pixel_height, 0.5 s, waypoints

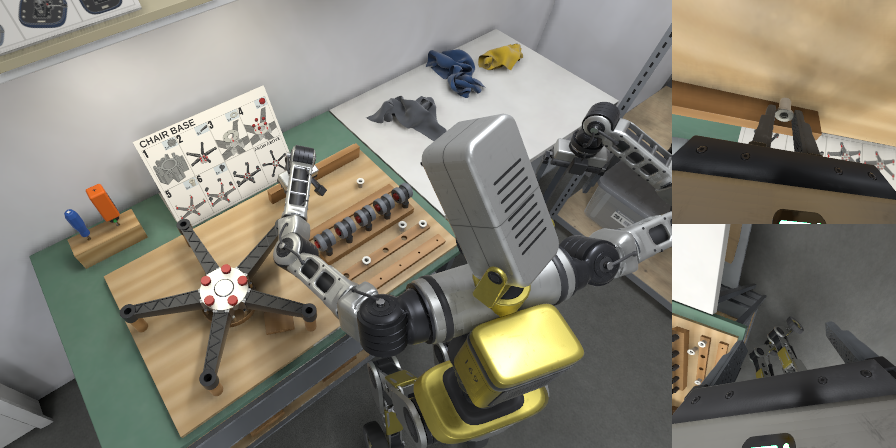R 576 866 748, 0 100 0, 96 0 -29, 110. L -136 1049 883, -20 94 28, -81 0 -59, 24. Base. Camera 1124, 0 81 58, 100 1 0

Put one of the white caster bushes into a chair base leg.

R561182257 L270191139499483498495 B500500500
